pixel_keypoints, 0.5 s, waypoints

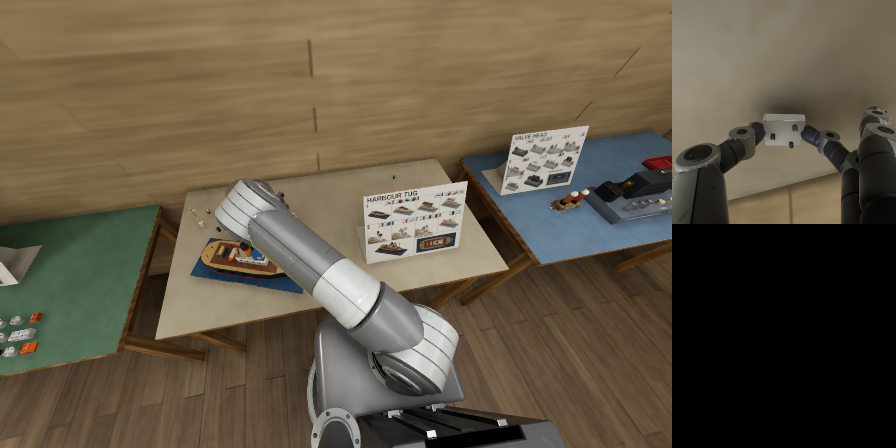R -232 -38 1094, 14 24 96, -88 -42 23, 42, tips 0 -35 176, 30 102 174, 0 31 178, -30 102 174. Base. Camera 925, 0 -57 -82

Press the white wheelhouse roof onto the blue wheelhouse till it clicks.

R440476513454490515446484511t500512497i500506496m500482495r500500500 B500500500
